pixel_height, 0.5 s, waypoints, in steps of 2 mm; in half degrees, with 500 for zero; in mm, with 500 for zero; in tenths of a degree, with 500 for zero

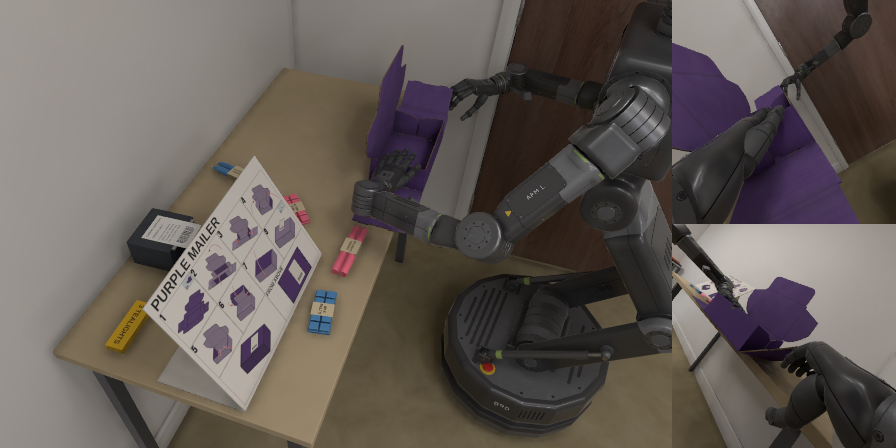R 389 961 1438, -65 71 -26, -66 -70 -27, 63, tips 15 8 124, 21 86 125, 4 86 125, -12 86 122, -27 88 109. L 183 977 1088, 30 86 41, -30 49 -82, 29, tips 53 -104 75, 27 -143 97, 4 -153 102, -17 -145 97, -40 -123 85. Base. Camera 1769, 1 71 70, 100 -1 0

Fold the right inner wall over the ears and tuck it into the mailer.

R438101426494474511499t499500500i500500500m500500501r500500500l499499500 L400193390496500499503t495502504i500501500m500500500r500500500l500503503 B500500500
